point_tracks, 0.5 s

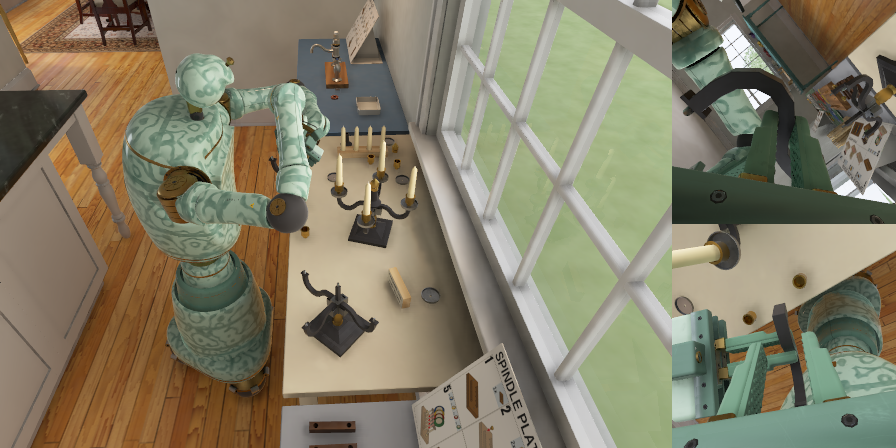R -109 -181 1217, 6 58 81, -30 79 -54, 31. L -127 -157 1272, -30 78 -54, 77 54 35, 12. Base. Camera 1023, 0 -74 -68
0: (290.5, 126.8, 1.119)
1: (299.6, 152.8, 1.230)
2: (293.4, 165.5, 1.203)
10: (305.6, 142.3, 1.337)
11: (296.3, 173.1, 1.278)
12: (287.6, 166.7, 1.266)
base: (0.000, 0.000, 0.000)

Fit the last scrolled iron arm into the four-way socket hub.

0: (291.9, 135.2, 1.142)
1: (300.8, 160.0, 1.253)
2: (294.6, 172.6, 1.226)
10: (305.5, 142.2, 1.337)
11: (294.7, 171.8, 1.275)
12: (289.2, 167.8, 1.268)
